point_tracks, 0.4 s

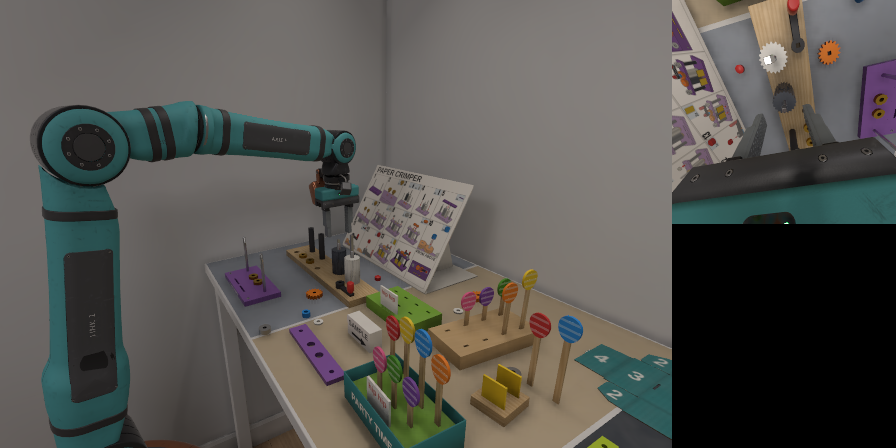R 6 17 1041, 4 95 30, -87 18 -45, 52. Base. Camera 1281, -4 -95 -31
0: (335.8, 185.9, 1.005)
1: (348.6, 226.6, 1.057)
2: (325.7, 231.6, 1.025)
base: (0.000, 0.000, 0.000)

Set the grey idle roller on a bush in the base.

0: (336.1, 192.5, 1.009)
1: (348.9, 232.8, 1.062)
2: (326.1, 237.9, 1.029)
